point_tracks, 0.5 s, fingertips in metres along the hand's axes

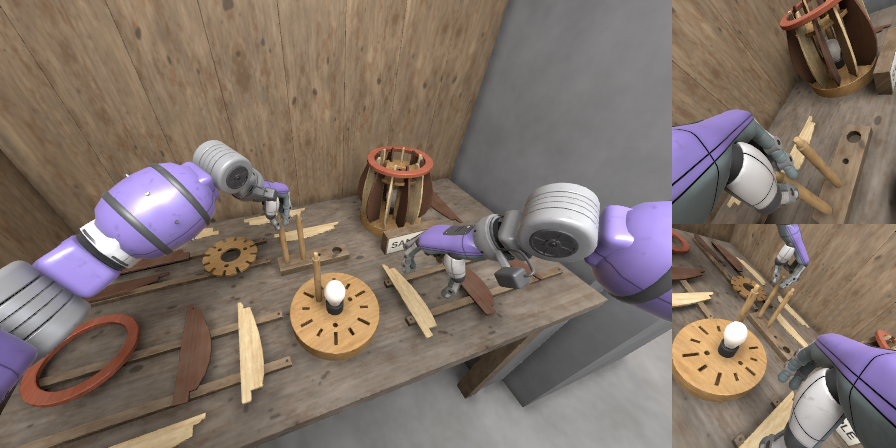R 169 99 468, -2 76 65, -66 -50 56, 62, tips 15 8 124, 24 86 126, 6 85 125, -10 40 66. L -135 -4 612, 0 76 65, -34 61 -72, 5, tips 16 -36 124, 24 -55 125, 6 -58 125, -10 -40 62. Base. Camera 558, 0 -77 -64
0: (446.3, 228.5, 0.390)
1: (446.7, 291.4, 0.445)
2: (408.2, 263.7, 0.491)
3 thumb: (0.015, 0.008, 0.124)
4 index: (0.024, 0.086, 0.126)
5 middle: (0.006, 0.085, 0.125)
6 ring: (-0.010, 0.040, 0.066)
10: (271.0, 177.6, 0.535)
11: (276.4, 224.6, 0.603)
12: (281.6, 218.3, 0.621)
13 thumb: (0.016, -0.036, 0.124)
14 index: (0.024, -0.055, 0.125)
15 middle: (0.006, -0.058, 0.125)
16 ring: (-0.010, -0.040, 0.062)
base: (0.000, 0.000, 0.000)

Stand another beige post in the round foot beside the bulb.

0: (446.1, 228.6, 0.390)
1: (446.5, 291.4, 0.446)
2: (408.0, 263.7, 0.492)
6 ring: (-0.010, 0.041, 0.066)
10: (270.4, 174.1, 0.529)
11: (276.4, 221.3, 0.599)
12: (280.6, 216.3, 0.614)
13 thumb: (0.016, -0.046, 0.121)
14 index: (0.022, -0.050, 0.123)
15 middle: (0.006, -0.053, 0.123)
16 ring: (-0.010, -0.042, 0.057)
